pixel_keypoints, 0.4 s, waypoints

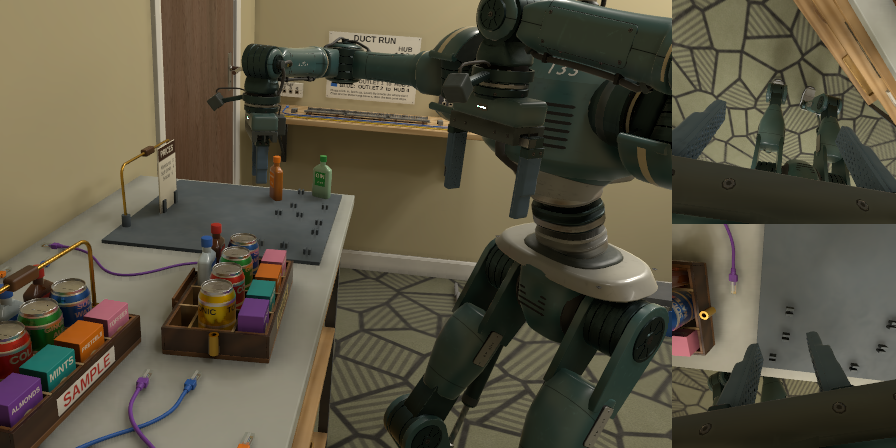R -148 -98 1155, -7 94 34, -25 -35 90, 45. L 184 -39 742, -6 93 35, -48 -34 81, 110. Base. Camera 1304, 6 -93 -35

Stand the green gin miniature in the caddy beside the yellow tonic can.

R434323546435419545430406543 L661306500613430500684476500
